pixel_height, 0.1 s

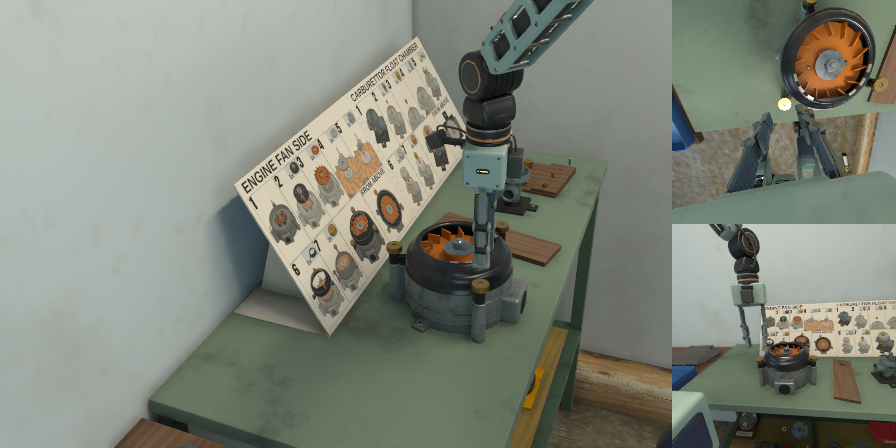R 191 621 988, 0 100 0, 30 0 96, 43. Base. Camera 807, -3 50 87, 100 6 0

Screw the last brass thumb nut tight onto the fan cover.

R492227222500500499534 B500500500
